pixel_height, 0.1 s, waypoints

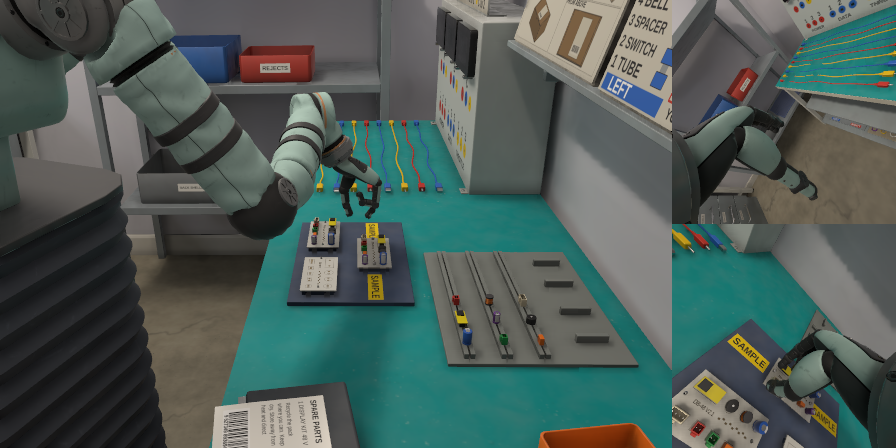R 35 442 1007, -10 99 5, 99 10 -3, 12, tips 12 22 104, 12 57 105, 5 37 62. L -361 255 1284, 0 100 0, -38 0 -92, 81, tips 13 10 103, 18 -89 104, 3 -89 105. Base. Camera 511, -1 42 91, 100 2 0

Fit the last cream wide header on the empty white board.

R395223069501500502501t500500500i500500500m500499499 L168082255500500500500 B500500500
